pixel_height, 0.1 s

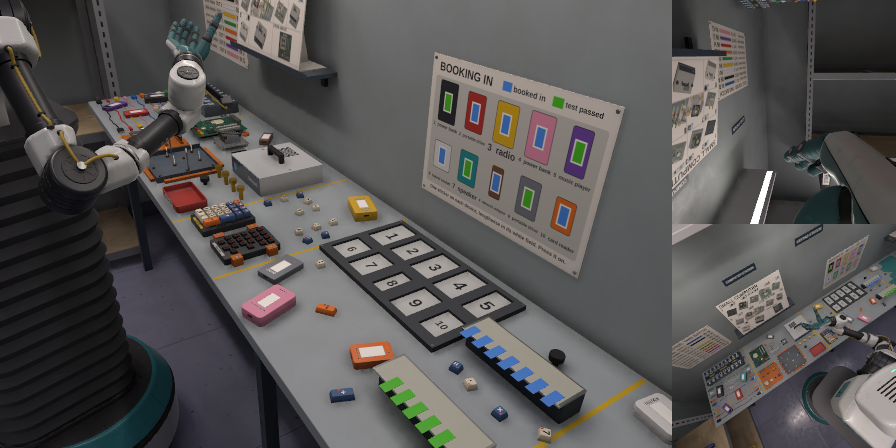R -298 215 1316, 32 -69 65, -65 34 68, 96, tips 15 -12 123, 21 106 124, 4 106 125, -13 107 122, -28 104 102. Base. Camera 634, 0 49 87, 100 -1 0

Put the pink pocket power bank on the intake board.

R227045372497504554500t500500500
